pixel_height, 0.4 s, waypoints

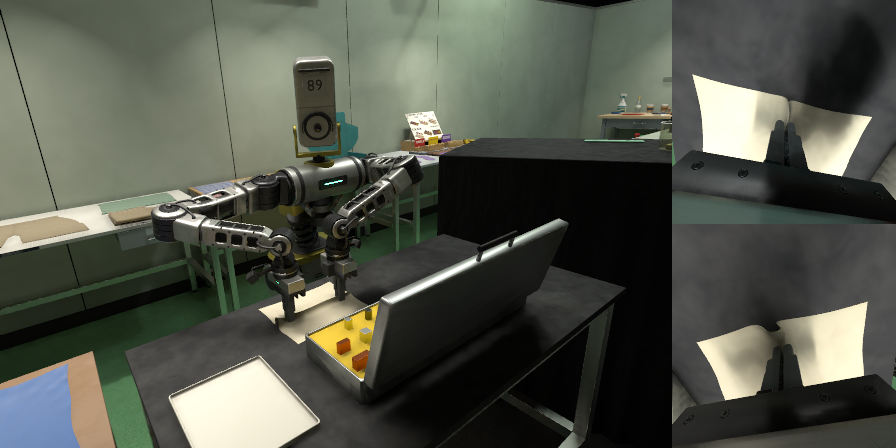R -153 544 912, 0 100 0, -59 0 81, 2. L -19 544 1008, 0 100 0, 59 0 -81, 2. Base. Camera 557, -2 31 95, 100 6 0

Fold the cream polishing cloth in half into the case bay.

R289315013500500500504 L339295013500500500504 B500500500
